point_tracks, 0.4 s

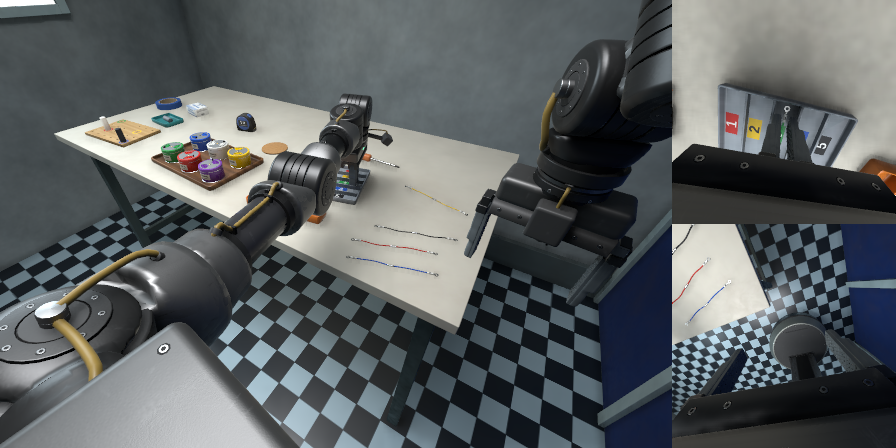R 230 55 372, 0 77 64, 77 41 -49, 110. L 52 -129 875, 2 72 69, -31 67 -68, 10. Camera 484, 0 -77 -64
0: (567.1, 185.3, 0.295)
1: (467.8, 244.3, 0.404)
2: (580.7, 294.9, 0.340)
10: (353.6, 141.9, 0.792)
11: (351.4, 181.9, 0.865)
12: (354.1, 176.2, 0.885)

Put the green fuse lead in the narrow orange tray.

0: (566.8, 185.3, 0.295)
1: (467.7, 244.2, 0.404)
2: (580.5, 294.8, 0.340)
10: (353.3, 144.6, 0.797)
11: (351.6, 183.2, 0.874)
12: (353.4, 179.3, 0.887)
